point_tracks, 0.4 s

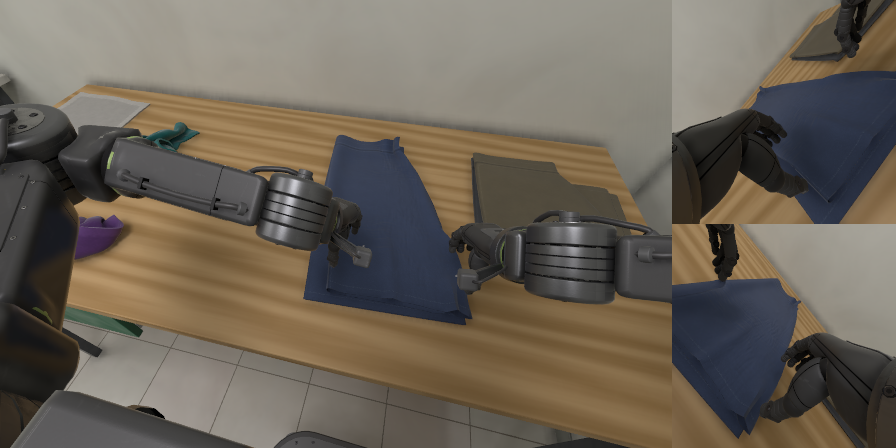R 198 67 484, 0 62 79, -4 -78 62, 60, tips 13 3 104, 17 75 105, 4 76 105, -11 76 102, -24 78 91. L 12 33 512, 1 62 78, -43 71 -56, 60, tips 13 -3 105, 18 -76 105, 4 -76 105, -11 -76 102, -23 -77 91. Base. Head 14 50. Camera 1316, 0 -64 -77
0: (492.4, 217.2, 0.390)
1: (469.6, 289.5, 0.460)
2: (454.7, 244.6, 0.509)
3: (0.013, 0.003, 0.104)
4: (0.017, 0.075, 0.105)
5: (0.004, 0.076, 0.105)
6: (-0.011, 0.076, 0.102)
7: (-0.024, 0.078, 0.091)
10: (342.9, 192.0, 0.418)
11: (331.7, 261.8, 0.489)
12: (351.9, 225.8, 0.534)
13: (0.013, -0.003, 0.105)
14: (0.018, -0.076, 0.105)
15: (0.004, -0.076, 0.105)
16: (-0.011, -0.076, 0.102)
17: (-0.023, -0.077, 0.091)
base: (0.000, 0.000, 0.000)
head: (0.243, 0.872)

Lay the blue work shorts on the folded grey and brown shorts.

0: (489.3, 216.3, 0.391)
1: (467.2, 288.6, 0.460)
2: (452.5, 244.0, 0.510)
4: (0.017, 0.076, 0.105)
10: (340.2, 191.7, 0.419)
11: (329.5, 261.4, 0.491)
12: (350.0, 225.4, 0.535)
13: (0.013, -0.003, 0.104)
base: (0.000, -0.009, 0.019)
head: (0.241, 0.872)
